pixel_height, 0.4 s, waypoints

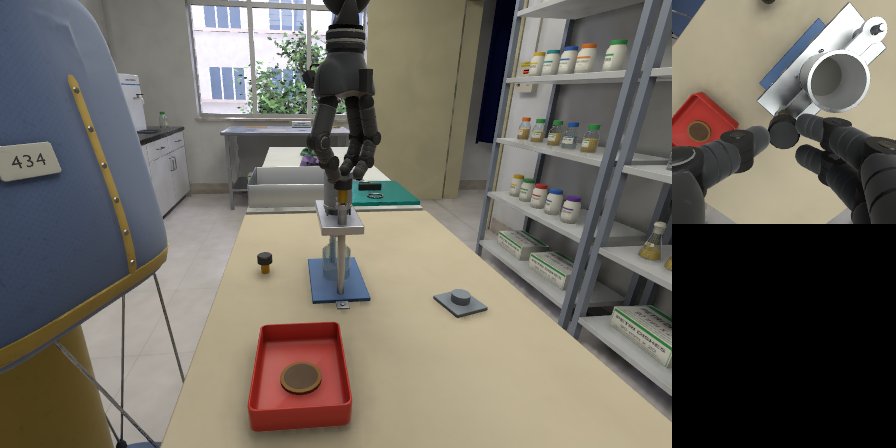R 15 118 599, 1 100 0, 68 0 73, 22, tips 0 -24 176, 15 19 178, -15 22 178. Base. Camera 368, 1 34 94, 100 -2 0

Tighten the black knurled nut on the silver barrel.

R342166251500415500511t500495500i500507500m500505500 B500500500
